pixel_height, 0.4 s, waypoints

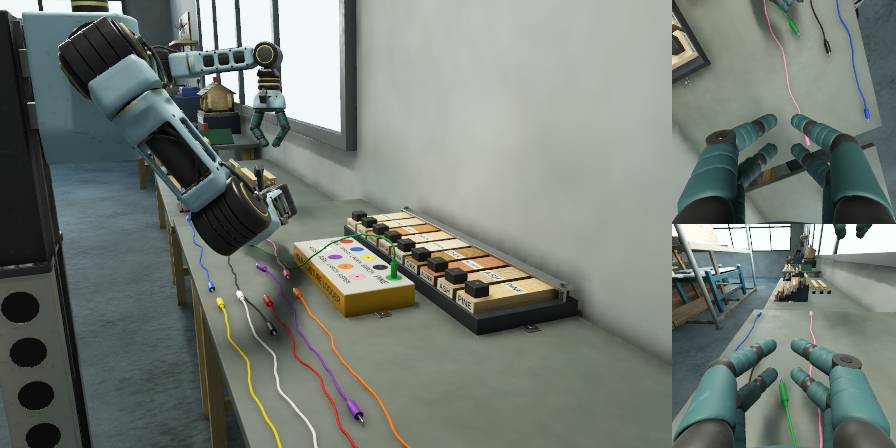R -209 322 1304, -39 26 88, 91 0 41, 14, tips 19 -15 131, 19 15 131, -19 15 131, -19 -15 131. L -177 191 1504, -1 100 -9, -100 0 9, 13, tips 19 15 131, 19 -15 131, -19 -15 131, -19 16 131. Base. Camera 419, 0 27 96, 100 2 0

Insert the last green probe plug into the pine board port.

R250221063500501500501t500500501i500500500m500500500r500500500 L270141228t500500500i500499500m500500501r500500501 B500500500
